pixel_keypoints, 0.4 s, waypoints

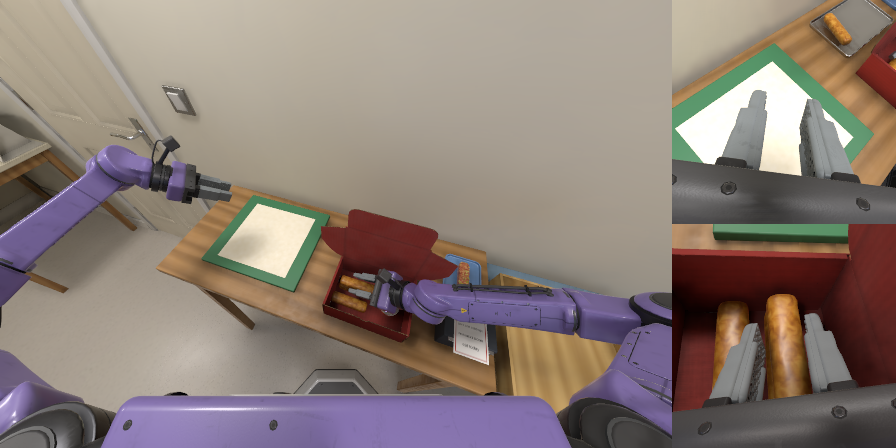R 60 172 641, -72 1 70, 33 -88 35, 35. L -295 -88 600, 77 14 62, 34 73 -59, 30. Base. Head 0 52. Camera 665, 0 -62 -78

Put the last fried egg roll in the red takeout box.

R555593466514596471520568473 L335432500 B500500500
